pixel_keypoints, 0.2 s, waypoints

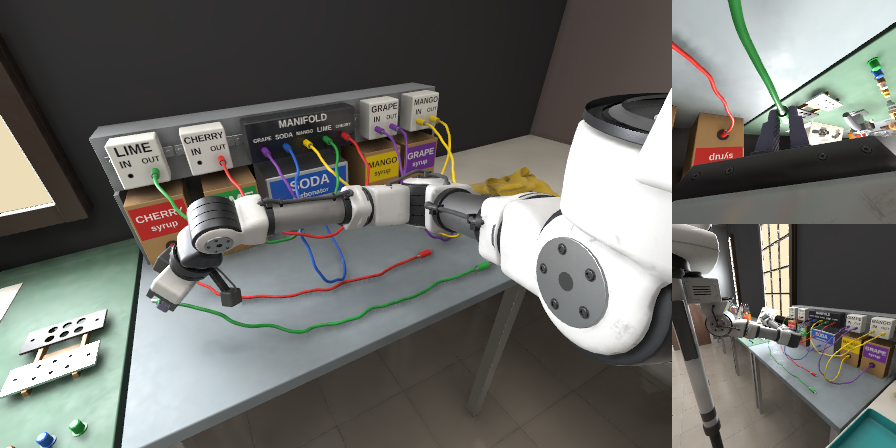R -300 137 554, -58 61 54, -20 54 -82, 14. Base. Camera 499, -5 -84 -54

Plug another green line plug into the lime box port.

R373543550363578564355587590 B500500500
